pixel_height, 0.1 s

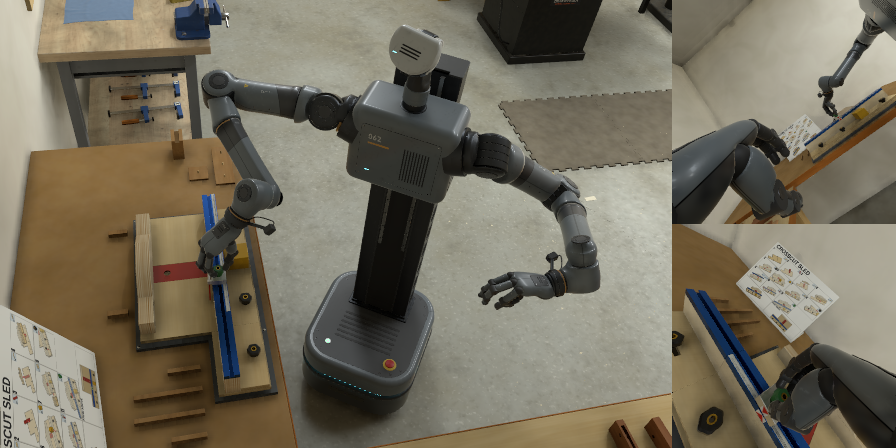R -190 1311 1075, -2 100 -2, -82 -3 -58, 18, tips 20 30 123, 25 65 124, 6 65 124, -14 43 56. L 480 1249 966, -65 74 -15, 72 67 17, 49, tips 17 -14 123, 27 -79 124, 6 -79 124, -13 -40 67. Base. Camera 1454, 6 72 69, 100 -8 0

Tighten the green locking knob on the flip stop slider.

R218266144500500500485t501527489i499488496m500486493r500500500 L492299206500500500501t500500500i500501500m500500500r500500500 B500500500
